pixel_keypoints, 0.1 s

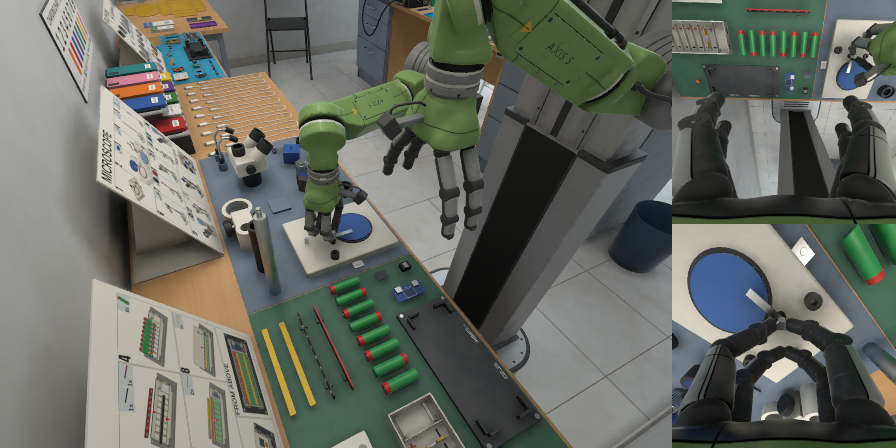R -25 15 783, 0 71 70, -35 66 -67, 6, tips 18 -13 146, 18 9 146, -18 5 145, -18 -5 145. L 129 -46 498, 0 72 70, -42 -63 65, 126, tips 18 74 147, 18 -74 147, -18 -74 147, -18 74 147. Base. Camera 614, 0 -72 -70

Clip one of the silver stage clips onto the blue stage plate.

R488449512489506506487515511t500512495i500483492m500484492r500516492 L607333500 B500500500
